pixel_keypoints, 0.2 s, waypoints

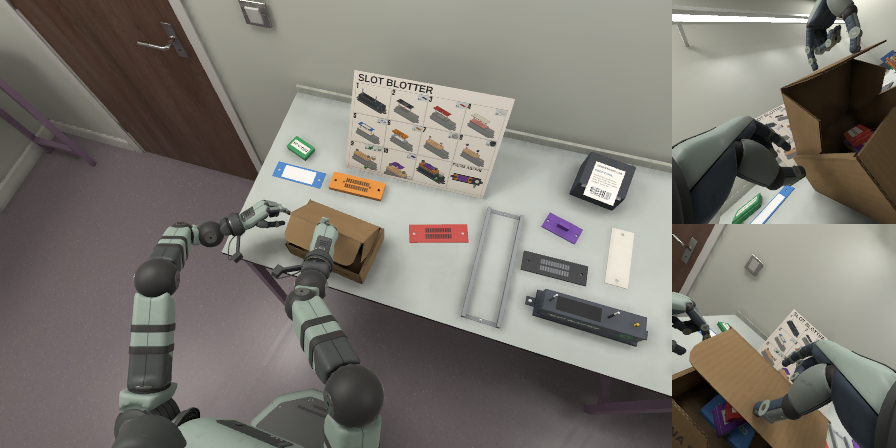R -33 28 1087, 3 -3 100, 26 -96 -4, 40, tips 14 4 105, 13 75 105, 5 37 62, -9 34 55. L -142 -18 1216, 80 9 60, -47 72 51, 15, tips 12 -20 105, 13 -58 105, 6 -36 62, -8 -33 55. Base. Camera 1184, -11 -40 -91

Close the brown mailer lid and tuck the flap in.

R482520500483535500489496500t500499499i500500500m500499499r500500500 L412478501446495507454480502t500500500i500500500m500499499r500500500 B500500500
